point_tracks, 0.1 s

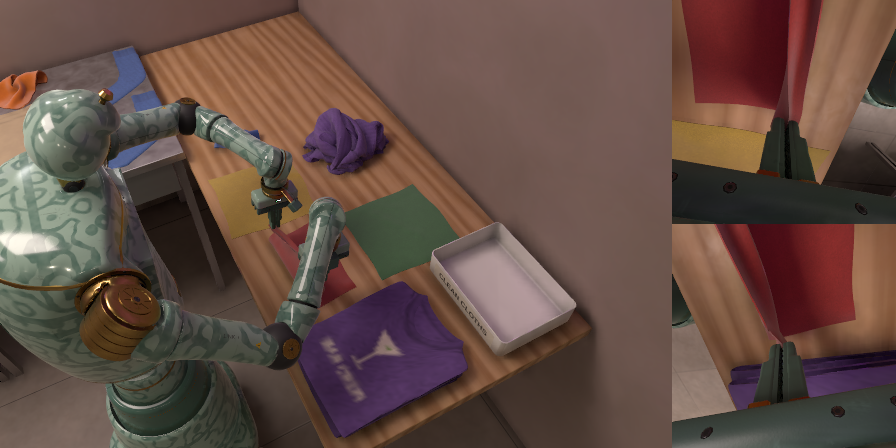R -35 127 1314, -8 69 72, 88 -30 37, 2. L -164 -3 1449, -8 68 73, -88 29 -37, 2. Base. Camera 1984, -3 -64 -77
0: (323.6, 242.9, 1.227)
1: (316.7, 276.8, 1.310)
2: (324.5, 273.8, 1.318)
10: (273.7, 189.4, 1.362)
11: (270.0, 223.2, 1.445)
12: (277.7, 220.8, 1.453)
base: (0.000, 0.000, 0.000)

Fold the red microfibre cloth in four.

0: (332.9, 240.4, 1.238)
1: (323.9, 274.8, 1.318)
2: (331.1, 272.4, 1.326)
10: (281.2, 187.9, 1.372)
11: (275.6, 221.8, 1.453)
12: (282.4, 219.8, 1.461)
